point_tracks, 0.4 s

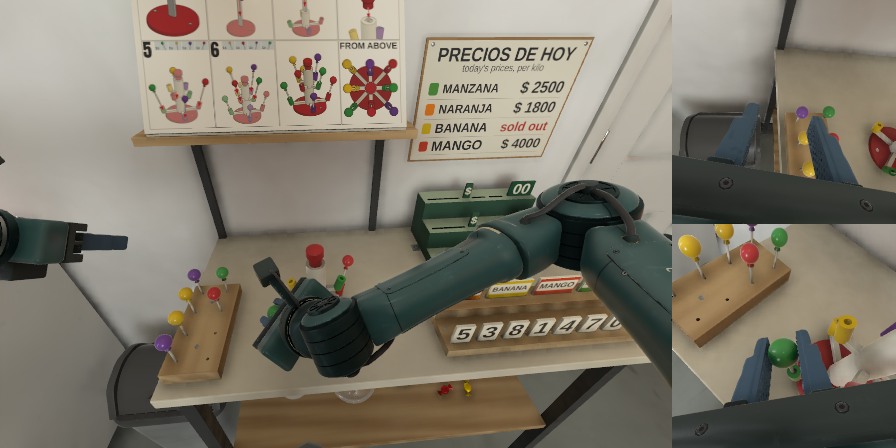R -102 147 461, -49 17 85, 53 -72 44, 24. L -351 26 416, 10 9 99, 99 6 -10, 46. Base. Head -5 35. Camera 497, 0 -82 -58
0: (301.7, 322.0, 0.359)
1: (264.8, 323.8, 0.451)
2: (281.4, 300.8, 0.471)
10: (-5.7, 237.4, 0.297)
11: (119.9, 242.0, 0.413)
12: (79.6, 238.8, 0.420)
base: (0.000, 0.000, 0.000)
head: (-0.083, 0.614)

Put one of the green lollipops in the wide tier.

0: (303.0, 326.0, 0.366)
1: (268.0, 325.6, 0.460)
2: (282.5, 305.0, 0.477)
10: (-5.5, 237.3, 0.297)
11: (120.1, 241.9, 0.413)
12: (79.7, 238.7, 0.420)
